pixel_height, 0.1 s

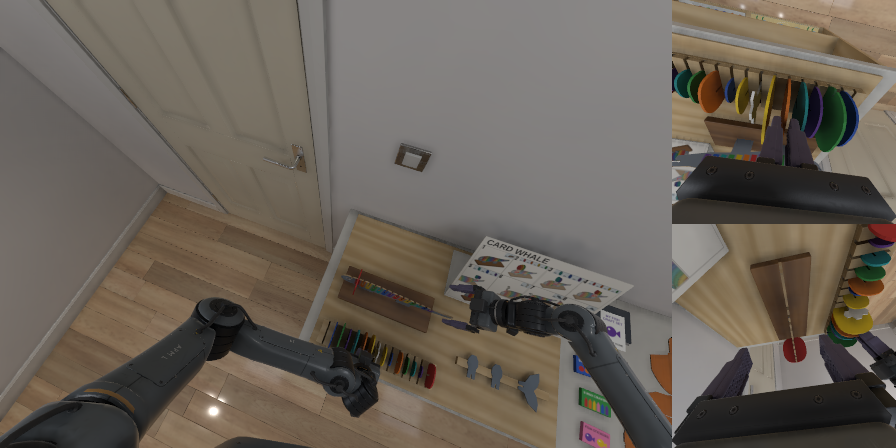R 344 817 86, -57 79 23, -36 0 -93, 94. L 79 905 -53, 12 94 32, -93 0 36, 11. Base. Camera 1040, 0 92 39, 100 0 0

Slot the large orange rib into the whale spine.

R451304223 L360354123500500500500 B500500500
